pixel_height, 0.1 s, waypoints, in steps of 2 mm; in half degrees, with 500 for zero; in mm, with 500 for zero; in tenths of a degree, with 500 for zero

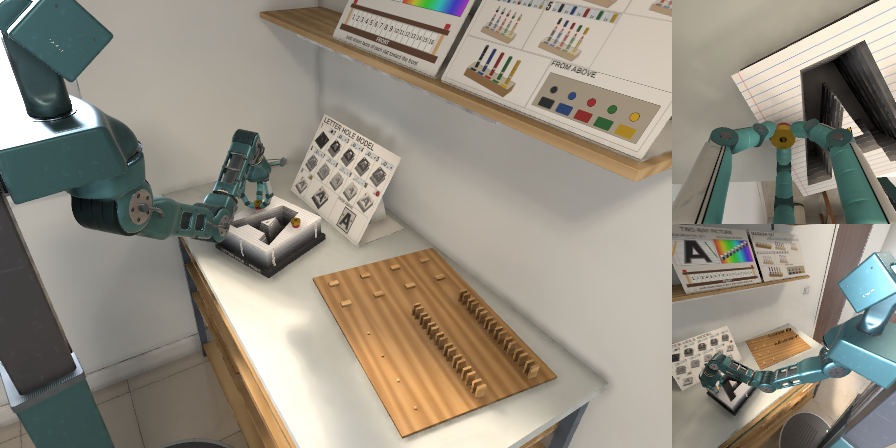R -237 766 1282, 0 100 0, -5 0 -100, 20, tips 0 -19 152, 15 9 152, -16 9 152. Base. Camera 1713, 0 55 83, 100 -1 0

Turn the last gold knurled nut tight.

R257201474500499500496t500499500i500500500m500500500 B500500500
